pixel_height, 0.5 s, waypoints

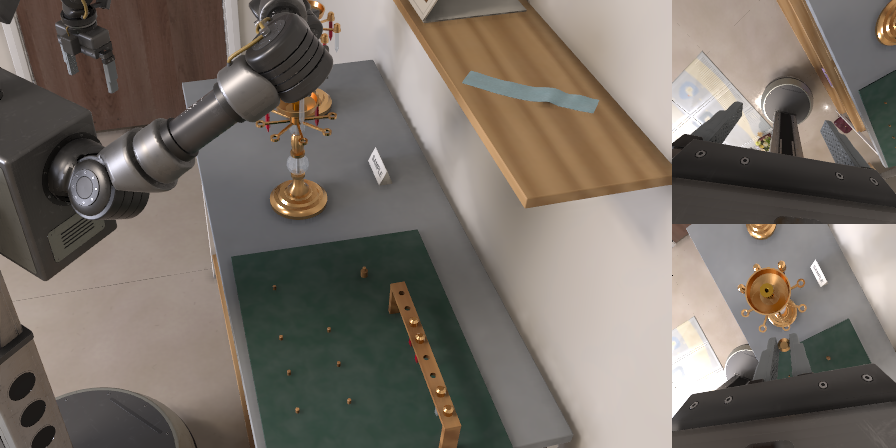R -57 918 1404, 2 92 40, 100 0 -4, 17. L -503 948 1487, 0 100 0, 82 0 -57, 110. Base. Camera 1312, 1 68 74, 100 -1 0

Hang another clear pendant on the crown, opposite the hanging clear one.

R302103351506503500483 L092076364 B500500500
